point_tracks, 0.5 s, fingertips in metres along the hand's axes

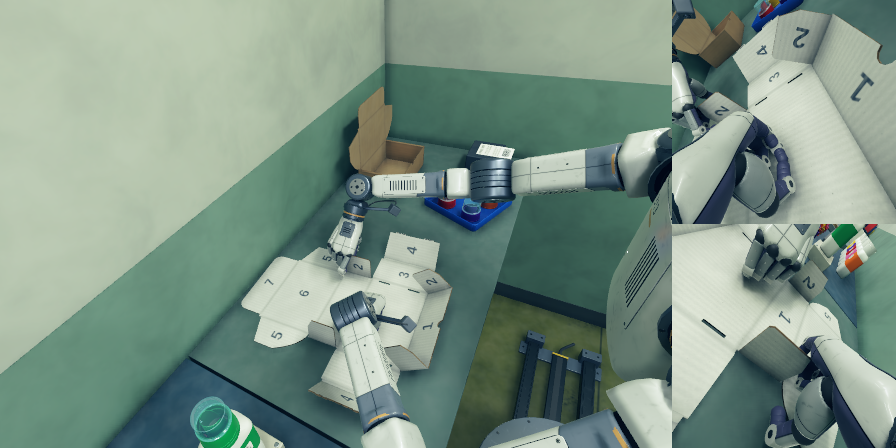R 35 115 1059, -1 74 68, -42 61 -67, 31, tips 16 15 107, 16 79 107, 6 44 74, -10 40 66, -21 39 60. L 96 250 916, 9 75 66, -29 65 -70, 0, tips 18 -40 104, 20 -50 105, 6 -45 63, -10 -43 56, -22 -42 51. Base. Camera 1564, -9 -76 -64
0: (349.1, 233.5, 0.977)
1: (351.2, 258.2, 1.076)
2: (344.0, 270.6, 1.042)
3 thumb: (0.016, 0.015, 0.107)
4 index: (0.016, 0.079, 0.107)
5 middle: (0.006, 0.044, 0.074)
6 ring: (-0.010, 0.040, 0.066)
7 little: (-0.021, 0.039, 0.060)
10: (373.3, 295.7, 0.837)
11: (373.8, 330.1, 0.909)
12: (375.6, 323.1, 0.923)
13 thumb: (0.018, -0.040, 0.104)
14 index: (0.020, -0.050, 0.105)
15 middle: (0.006, -0.045, 0.063)
16 ring: (-0.010, -0.043, 0.056)
17 little: (-0.022, -0.042, 0.051)
base: (0.000, 0.000, 0.000)

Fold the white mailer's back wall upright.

0: (360.9, 228.0, 0.945)
1: (362.1, 253.7, 1.044)
2: (355.0, 266.5, 1.010)
3 thumb: (0.015, 0.015, 0.108)
5 middle: (0.006, 0.043, 0.073)
10: (373.9, 300.9, 0.846)
11: (374.2, 335.5, 0.915)
12: (376.0, 328.6, 0.930)
13 thumb: (0.020, -0.052, 0.099)
14 index: (0.022, -0.040, 0.100)
